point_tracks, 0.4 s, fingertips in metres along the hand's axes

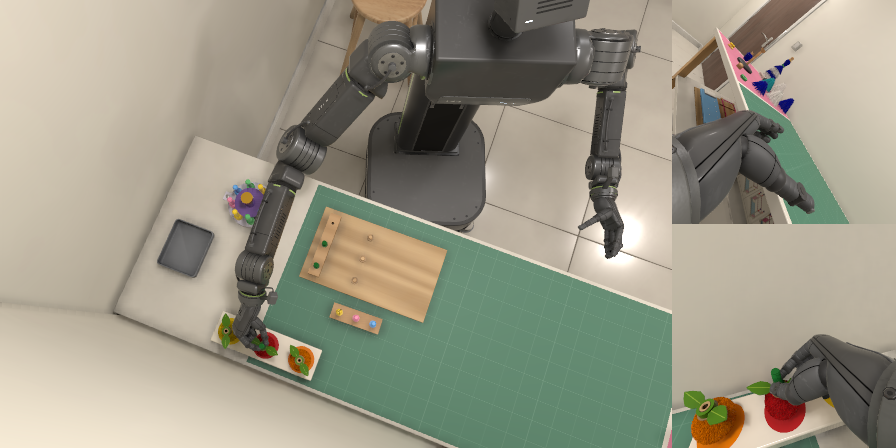R -179 288 1271, 44 73 52, -80 59 -15, 1, tips 14 30 105, 13 50 105, 5 37 54, -8 35 48, -18 35 44. L 649 40 1318, -67 70 -25, -74 -67 8, 81, tips 13 10 103, 18 -89 104, 3 -89 105, -11 -90 102, -24 -88 86. Base. Camera 1384, -2 -21 -98
0: (233.0, 310.6, 1.210)
1: (263.8, 340.4, 1.273)
2: (256.7, 345.8, 1.270)
3 thumb: (0.014, 0.030, 0.105)
4 index: (0.013, 0.050, 0.105)
5 middle: (0.005, 0.037, 0.054)
6 ring: (-0.008, 0.035, 0.048)
7 little: (-0.018, 0.035, 0.044)
10: (622.3, 205.5, 1.348)
11: (580.8, 225.5, 1.322)
12: (612.3, 252.8, 1.314)
13 thumb: (0.013, 0.010, 0.103)
14 index: (0.018, -0.089, 0.104)
15 middle: (0.003, -0.089, 0.105)
16 ring: (-0.011, -0.090, 0.102)
17 little: (-0.024, -0.088, 0.086)
base: (0.000, 0.000, 0.000)

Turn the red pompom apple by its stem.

0: (227.0, 314.8, 1.208)
1: (262.4, 340.0, 1.273)
2: (256.5, 346.3, 1.270)
3 thumb: (0.013, 0.037, 0.103)
4 index: (0.014, 0.043, 0.103)
5 middle: (0.005, 0.037, 0.055)
7 little: (-0.018, 0.035, 0.043)
10: (622.3, 205.7, 1.348)
11: (580.9, 225.7, 1.322)
12: (612.4, 253.0, 1.314)
